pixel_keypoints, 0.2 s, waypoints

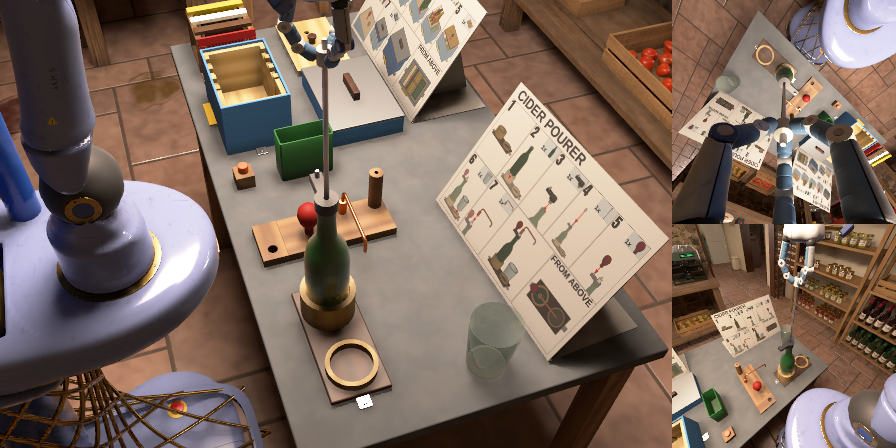R -14 -217 916, 0 67 74, -49 -65 59, 15, tips 0 -16 144, 13 8 144, -12 8 144. Base. Camera 1107, 0 -67 -75

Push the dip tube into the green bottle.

R486138517491266520484255511t500521488i473484479m526483479 B500500500
